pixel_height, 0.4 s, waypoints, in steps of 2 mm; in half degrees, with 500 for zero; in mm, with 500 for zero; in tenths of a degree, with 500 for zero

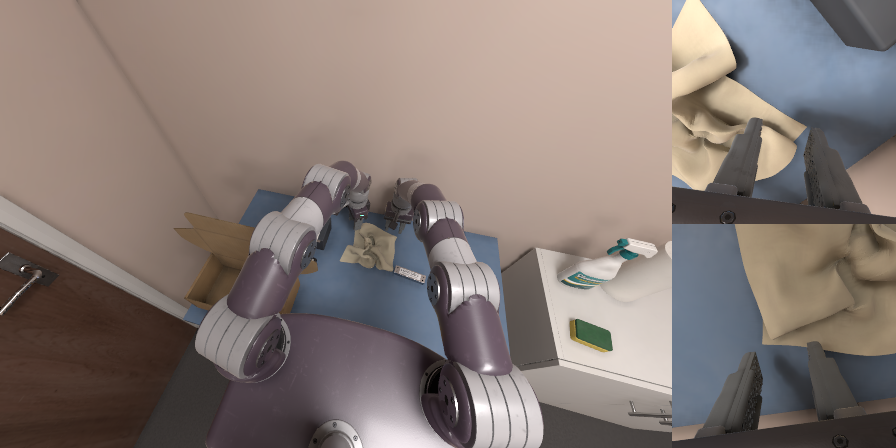R 222 821 543, 0 100 -1, -97 0 25, 41. L 72 804 559, 1 100 1, -33 0 95, 38. Base. Camera 1678, 0 82 57, 100 0 0

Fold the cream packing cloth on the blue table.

R390231411504500500500 L354227412500548501500 B500500500
